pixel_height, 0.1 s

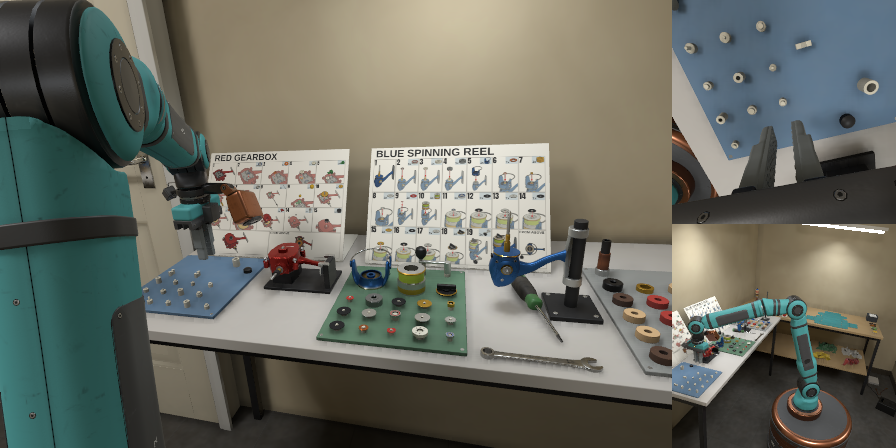R -320 340 844, 1 100 0, 31 0 95, 17. Base. Camera 430, -2 33 94, 100 7 0

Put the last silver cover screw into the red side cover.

R171261078499520501500 B500500500
